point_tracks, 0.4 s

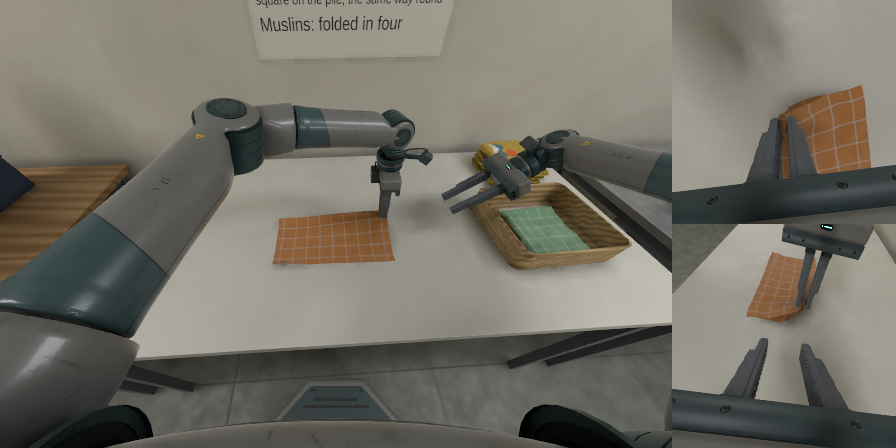R 326 -62 652, -80 46 39, -11 -75 66, 44. L 145 -38 708, 5 67 74, -4 74 -67, 10. Base. Head 0 49. Camera 576, 0 -66 -75
0: (495.2, 178.7, 0.606)
1: (455.0, 209.3, 0.631)
2: (445.1, 193.7, 0.674)
10: (386.3, 179.2, 0.619)
11: (382.5, 214.3, 0.698)
12: (381.5, 207.2, 0.718)
base: (0.000, 0.000, 0.000)
head: (-0.001, 0.850)

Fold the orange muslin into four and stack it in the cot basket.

0: (480.6, 183.3, 0.634)
1: (445.2, 213.9, 0.646)
2: (433.3, 197.7, 0.690)
10: (382.4, 163.5, 0.575)
11: (383.1, 202.7, 0.651)
12: (383.3, 197.9, 0.665)
head: (-0.001, 0.848)
